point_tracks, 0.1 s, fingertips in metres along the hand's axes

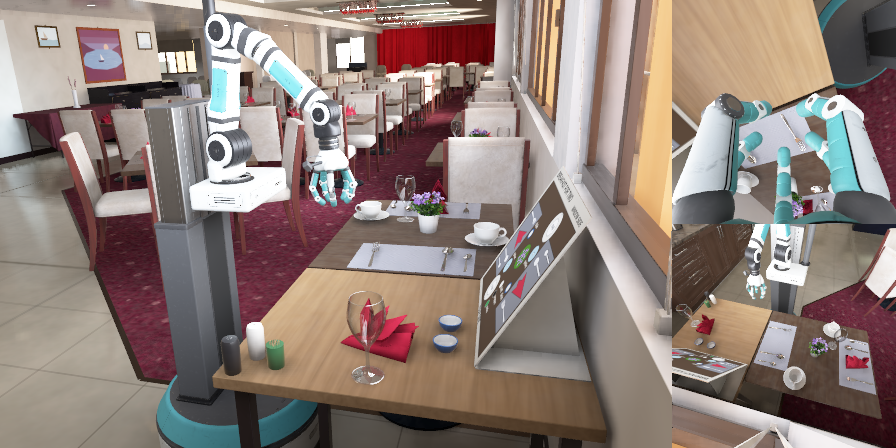R -3 -75 1587, 11 95 28, 9 -29 95, 57, tips 0 -37 147, 35 -11 146, 21 30 147, -21 29 147, -35 -12 146. Base. Camera 659, -4 -95 -30
0: (329.5, 157.7, 1.554)
1: (332.7, 201.0, 1.550)
2: (335.2, 194.7, 1.624)
3 thumb: (0.000, -0.037, 0.147)
4 index: (0.035, -0.011, 0.146)
5 middle: (0.021, 0.030, 0.147)
6 ring: (-0.021, 0.029, 0.147)
7 little: (-0.035, -0.012, 0.146)
base: (0.000, 0.000, 0.000)

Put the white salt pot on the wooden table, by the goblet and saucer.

0: (322.7, 164.3, 1.509)
1: (323.4, 208.9, 1.504)
2: (329.8, 202.4, 1.576)
4 index: (0.036, -0.012, 0.147)
5 middle: (0.021, 0.030, 0.146)
6 ring: (-0.022, 0.030, 0.147)
7 little: (-0.036, -0.012, 0.146)
